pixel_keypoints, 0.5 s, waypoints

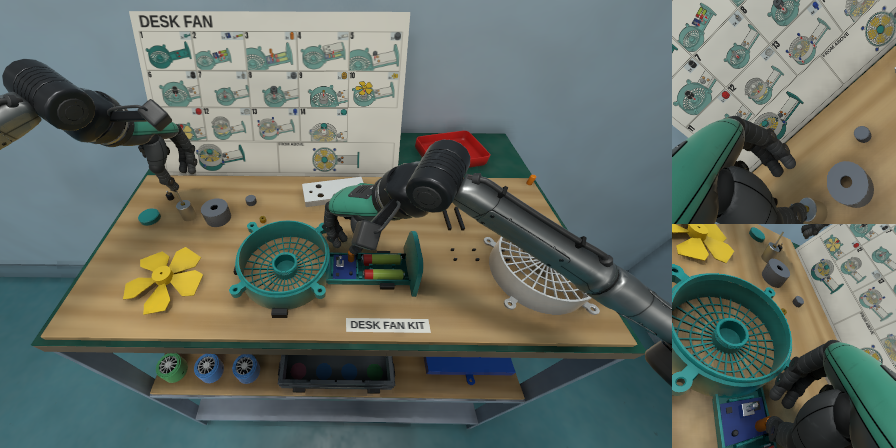R 19 33 510, -2 66 75, -76 -50 42, 14, tips 15 32 124, 24 61 125, 7 62 125, -10 40 66, -21 39 60. L -282 -88 544, 1 66 75, -15 74 -65, 34, tips 15 -22 125, 24 -71 126, 6 -71 125, -10 -40 66, -22 -39 60. Base. Head 0 40. Camera 470, 0 -66 -75

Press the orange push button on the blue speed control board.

R510455529517539522499521526i500500500m500500500r500500499l500500500 L313333501336442497352411504t500500500i500500500m500500500r500500500l500500500 B500500500 E500499
